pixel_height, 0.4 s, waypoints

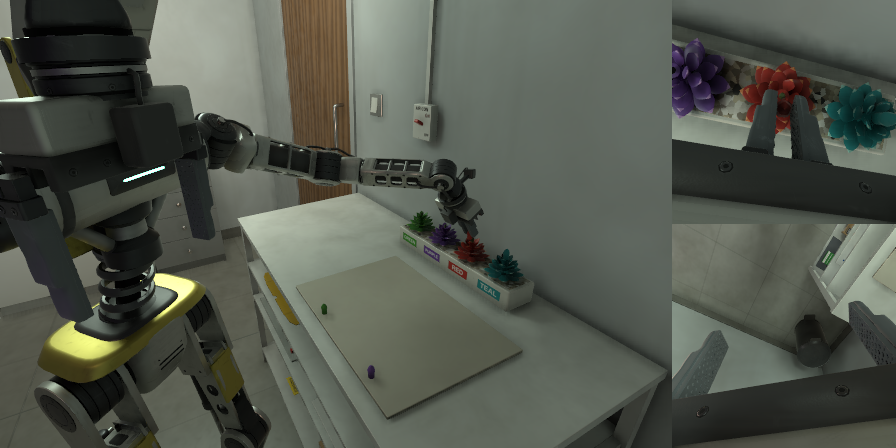R -152 133 247, 0 100 0, 38 0 92, 110. L 342 435 884, 49 84 25, 46 0 -89, 14. Base. Camera 583, -2 41 91, 100 5 0

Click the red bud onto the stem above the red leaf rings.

R146255451 L473228147500500500486 B500500500
